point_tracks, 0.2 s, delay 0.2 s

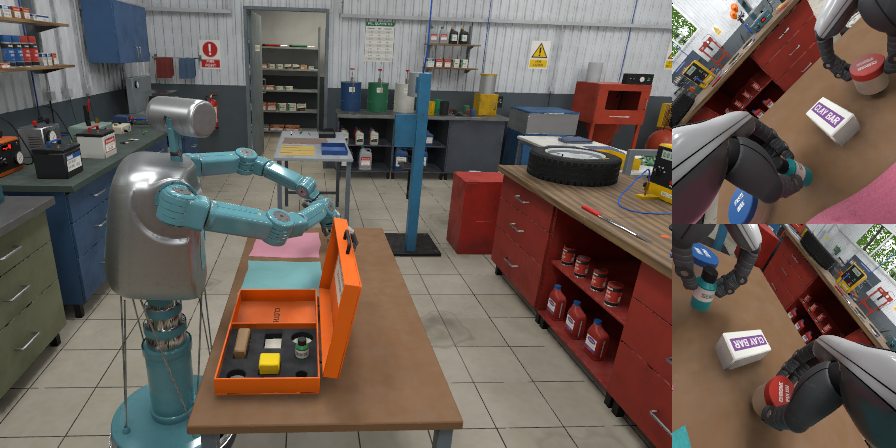R 28 106 1843, -3 94 34, 84 -16 51, 37, tips 15 20 124, 21 71 125, 4 72 125. L -23 40 1998, -3 94 34, -100 -2 -4, 18, tips 15 -29 124, 21 -63 125, 4 -62 125. Base. Camera 1580, 3 -94 -34
0: (343.1, 221.2, 1.802)
1: (336.0, 251.7, 1.828)
2: (348.2, 248.9, 1.857)
3: (0.015, 0.020, 0.124)
4: (0.021, 0.071, 0.125)
5: (0.004, 0.072, 0.125)
10: (330.3, 205.2, 1.957)
11: (325.0, 232.3, 1.997)
12: (334.1, 232.5, 1.999)
13: (0.015, -0.029, 0.124)
14: (0.021, -0.063, 0.125)
15: (0.004, -0.062, 0.125)
base: (0.000, 0.000, 0.000)

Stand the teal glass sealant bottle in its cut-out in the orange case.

0: (340.5, 202.4, 1.757)
1: (335.2, 233.8, 1.786)
2: (344.0, 231.6, 1.809)
3: (0.017, 0.044, 0.118)
4: (0.021, 0.055, 0.121)
5: (0.004, 0.064, 0.123)
10: (327.3, 189.1, 1.906)
11: (323.8, 217.3, 1.947)
12: (329.5, 217.4, 1.948)
13: (0.016, -0.044, 0.120)
14: (0.020, -0.053, 0.122)
15: (0.004, -0.056, 0.123)
